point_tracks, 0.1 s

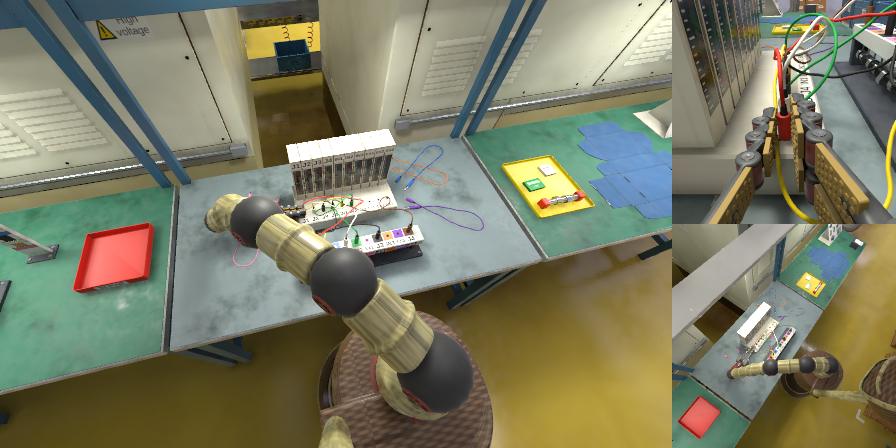R -131 -47 1000, 95 -13 30, 27 82 -50, 12. Base. Camera 921, 1 -52 -86
0: (264.9, 213.9, 0.965)
1: (297.9, 206.5, 1.008)
2: (299.7, 213.6, 0.992)
base: (0.000, 0.000, 0.000)

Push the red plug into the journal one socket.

0: (263.1, 213.6, 0.959)
1: (296.0, 204.9, 1.006)
2: (298.4, 214.5, 0.984)
